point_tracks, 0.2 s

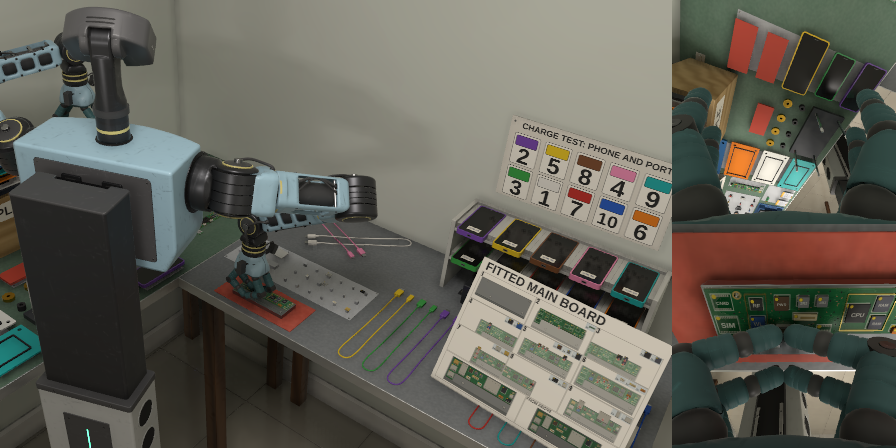R -220 185 1771, -13 87 47, 82 36 -45, 0, tips 19 -9 109, 19 8 110, -19 7 109, -19 -7 109. L -653 -237 1789, -7 84 53, 97 19 -18, 112, tips 19 66 131, 19 -66 131, -19 -66 131, -19 66 131. Base. Camera 1982, 7 -84 -53
0: (252.0, 255.5, 1.715)
1: (245.7, 294.0, 1.775)
2: (251.8, 297.3, 1.766)
3: (0.019, -0.009, 0.109)
4: (0.019, 0.008, 0.110)
5: (-0.019, 0.007, 0.109)
6: (-0.019, -0.007, 0.109)
10: (75.6, 86.8, 1.725)
11: (104.7, 135.4, 1.777)
12: (58.6, 126.6, 1.800)
13: (0.019, 0.066, 0.131)
14: (0.019, -0.066, 0.131)
15: (-0.019, -0.066, 0.131)
16: (-0.019, 0.066, 0.131)
base: (0.000, 0.000, 0.000)

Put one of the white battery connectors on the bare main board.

0: (252.1, 255.5, 1.715)
1: (245.4, 293.8, 1.776)
2: (252.4, 297.5, 1.766)
3: (0.019, -0.011, 0.109)
4: (0.019, 0.010, 0.110)
5: (-0.019, 0.009, 0.109)
6: (-0.019, -0.009, 0.109)
